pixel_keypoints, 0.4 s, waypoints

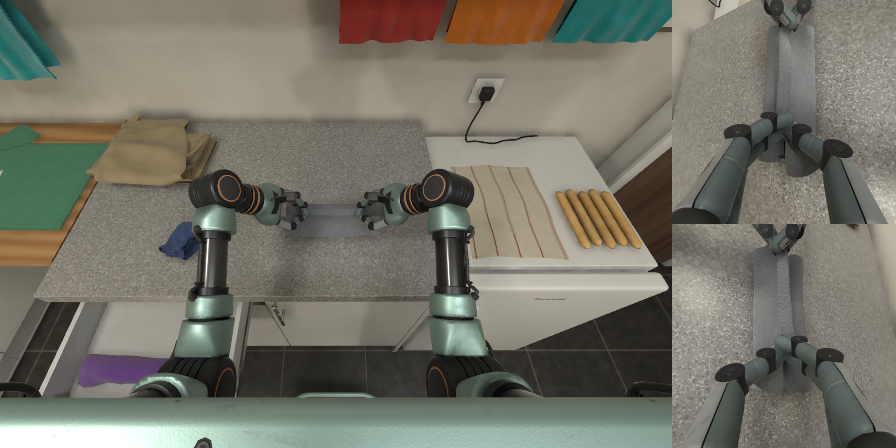R 66 -28 728, -56 13 82, -1 -99 15, 0, tips 0 -6 146, 12 -3 145, -12 9 146. L -83 -28 727, 55 12 83, 0 99 -15, 0, tips 0 6 145, 12 3 144, -12 -7 147. Base. Head 0 56. Camera 828, 0 -55 -84

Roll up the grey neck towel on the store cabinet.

R563472486526491488526478488t500516491i500492495m500487494 L427472485465490488465478487t500484491i500506497m500516493 B497500500
